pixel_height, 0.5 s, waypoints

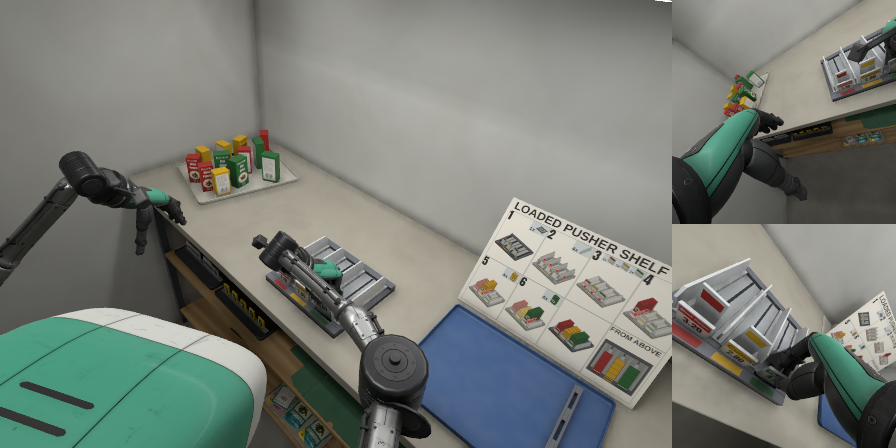R 9 700 638, 15 98 -13, 70 -1 71, 0, tips 15 37 124, 24 52 125, 7 52 125, -10 43 56, -22 42 51. L -345 544 659, 0 100 0, -42 0 -91, 96, tips 15 12 123, 21 -106 124, 4 -106 125, -12 -107 122, -28 -104 102. Base. Camera 772, 4 60 80, 100 -6 0

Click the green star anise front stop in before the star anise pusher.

R321296074499500501499t502513496i498494498m499494497r500500500l500500500 L161233227500500500500 B500500500
